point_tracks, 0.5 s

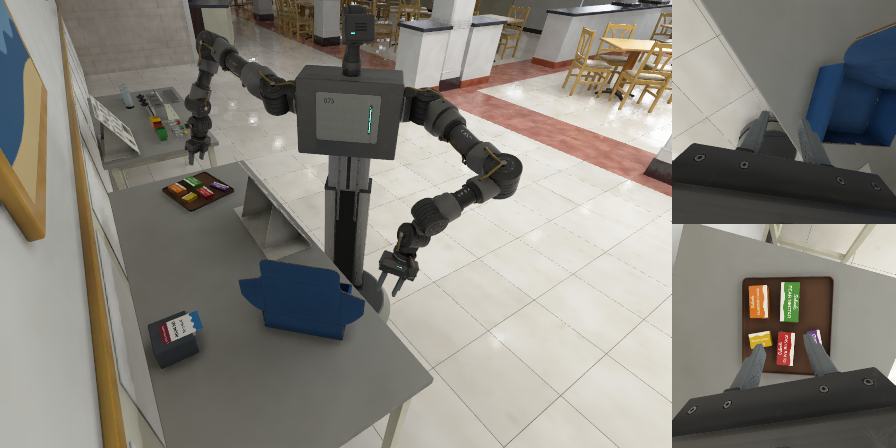R -653 -301 1658, -35 62 70, 46 -53 71, 54. L 159 206 1112, -31 83 46, -94 -33 -3, 41. Base. Camera 1764, 3 -79 -62
0: (197.6, 138.5, 1.574)
1: (189.6, 161.9, 1.632)
2: (201.3, 155.6, 1.684)
10: (400.8, 258.4, 1.058)
11: (376.6, 285.3, 1.111)
12: (394.8, 291.7, 1.113)
base: (0.000, 0.000, 0.000)

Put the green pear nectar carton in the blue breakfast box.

0: (172.9, 143.2, 1.537)
1: (166.7, 167.7, 1.596)
2: (181.6, 160.9, 1.649)
10: (400.8, 258.3, 1.058)
11: (376.6, 285.3, 1.112)
12: (394.8, 291.7, 1.113)
